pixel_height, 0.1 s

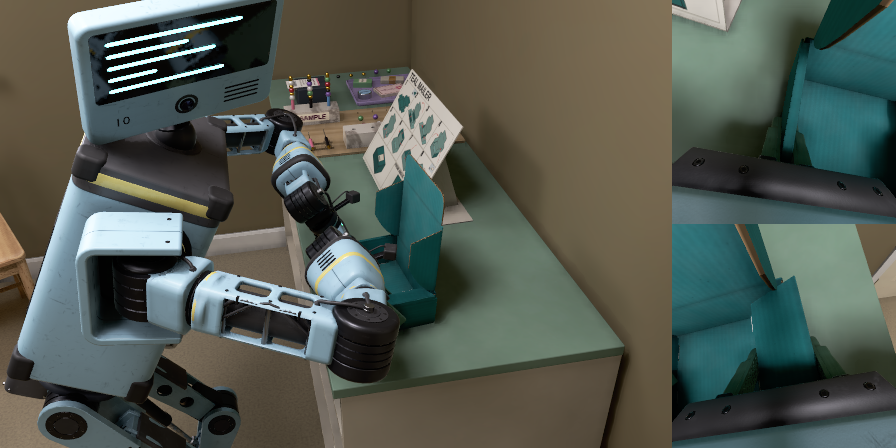R 75 872 1074, 56 81 17, 26 3 -97, 64. L 15 892 1279, 54 83 14, 25 0 -97, 9. Base. Camera 918, -2 53 85, 100 5 0

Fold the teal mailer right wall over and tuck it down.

R397314037497502499494 L359258022501501497498 B500500500
